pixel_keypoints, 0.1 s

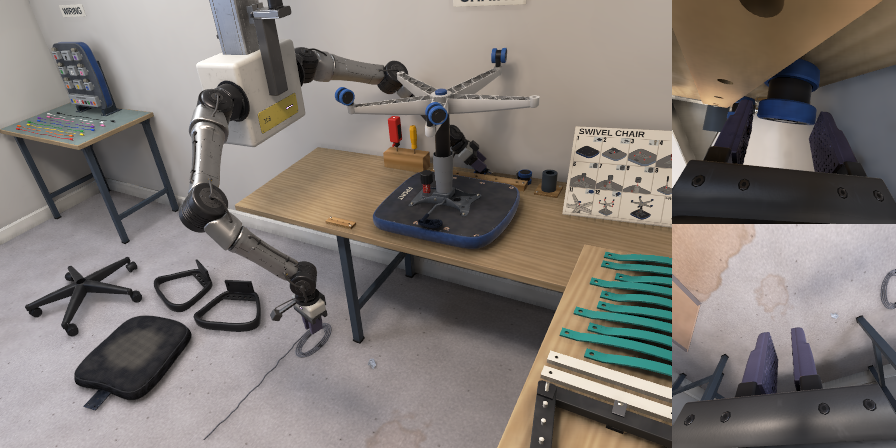R -66 295 1480, 13 84 52, -62 -34 71, 18. L 588 -245 2061, 78 60 18, 22 -54 82, 59. Base. Camera 1640, -14 -84 -52

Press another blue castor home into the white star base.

R470602500 L622382500644403500644416500
